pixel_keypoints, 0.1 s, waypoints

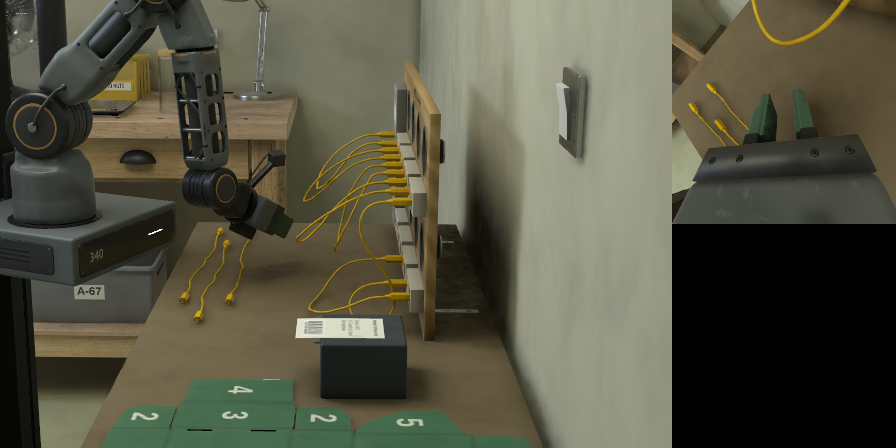R -104 0 1998, 55 32 77, 72 29 -64, 23. Base. Camera 568, 1 -97 -25

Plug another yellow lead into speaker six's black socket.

R411451515425477520446482526
